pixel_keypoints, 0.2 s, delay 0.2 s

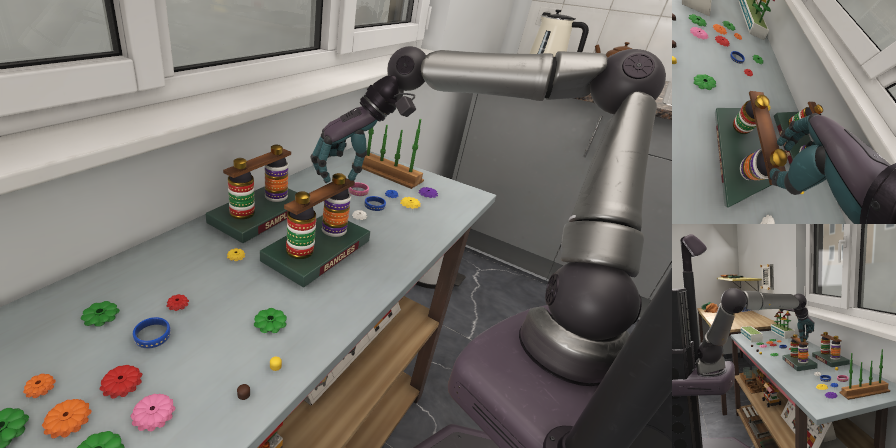R 7 -100 867, -8 84 54, -99 2 -17, 36, tips 15 21 124, 24 72 125, 6 72 125, -10 40 66, -21 39 59. Base. Camera 536, 8 -85 -53

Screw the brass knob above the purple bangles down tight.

R507339503508420518497433485t500504500i500497500m500497500l499500500
